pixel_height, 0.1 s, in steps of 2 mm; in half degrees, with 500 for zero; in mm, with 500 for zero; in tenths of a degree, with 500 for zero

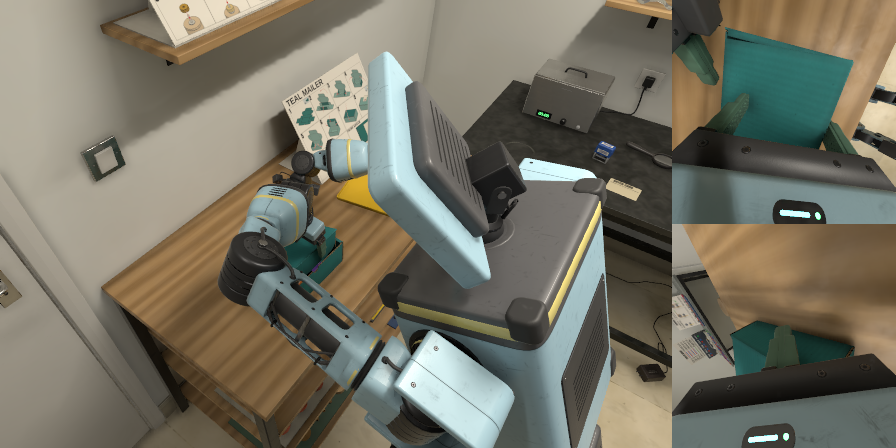R -162 942 892, -41 72 -57, 42 70 58, 0. L -71 894 803, 8 97 21, 80 7 -60, 93. Base. Camera 1802, 1 72 70, 100 -1 0

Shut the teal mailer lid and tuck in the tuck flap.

R276230429500500500501 L307246449494501493517 B500500500
